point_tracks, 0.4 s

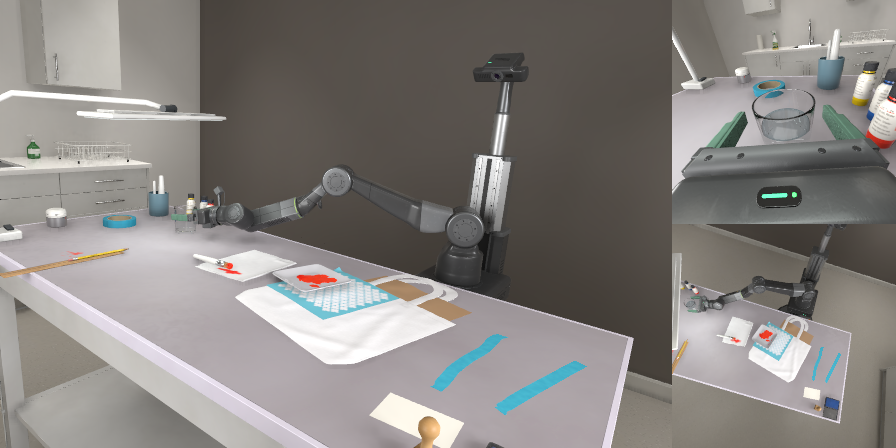R -540 -35 1634, -93 -4 36, 36 -19 91, 110. Camera 450, 7 -97 -23
0: (213.1, 214.2, 1.591)
1: (172.9, 216.5, 1.575)
2: (196.8, 210.3, 1.694)

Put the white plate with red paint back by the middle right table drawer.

0: (226.5, 214.1, 1.572)
1: (186.0, 216.4, 1.556)
2: (209.3, 210.2, 1.674)
